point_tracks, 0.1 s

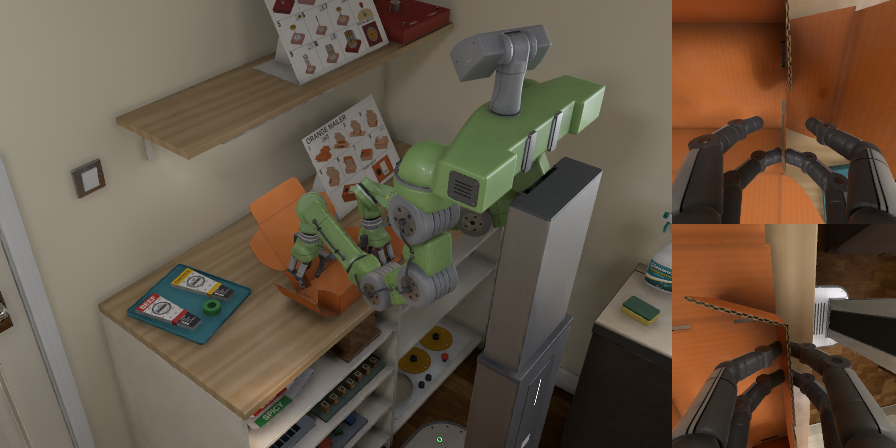R 126 132 2062, 14 87 47, 74 22 -64, 0, tips 19 -7 146, 18 6 145, -18 8 146, -18 -5 146. L -87 149 1985, -9 76 64, -63 45 -63, 46, tips 19 31 146, 18 -31 146, -18 -7 140, -18 7 139. Base. Camera 1357, 0 -81 -58
0: (372.6, 232.6, 2.005)
1: (374.8, 266.6, 2.068)
2: (380.0, 268.3, 2.055)
3: (0.019, -0.007, 0.146)
4: (0.018, 0.006, 0.145)
5: (-0.018, 0.008, 0.146)
6: (-0.018, -0.005, 0.146)
10: (307.5, 244.0, 1.908)
11: (296.9, 280.8, 1.964)
12: (312.1, 269.3, 2.006)
13: (0.019, 0.031, 0.146)
14: (0.018, -0.031, 0.146)
15: (-0.018, -0.007, 0.140)
16: (-0.018, 0.007, 0.139)
base: (0.000, 0.000, 0.000)

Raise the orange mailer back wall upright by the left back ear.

0: (372.4, 232.9, 2.007)
1: (374.5, 266.9, 2.070)
2: (379.8, 268.6, 2.057)
3: (0.019, 0.014, 0.134)
4: (0.018, -0.030, 0.119)
5: (-0.019, -0.030, 0.120)
6: (-0.018, 0.025, 0.127)
10: (309.8, 247.6, 1.902)
11: (299.9, 285.0, 1.957)
12: (314.4, 272.9, 2.000)
15: (-0.018, 0.004, 0.135)
16: (-0.018, -0.003, 0.134)
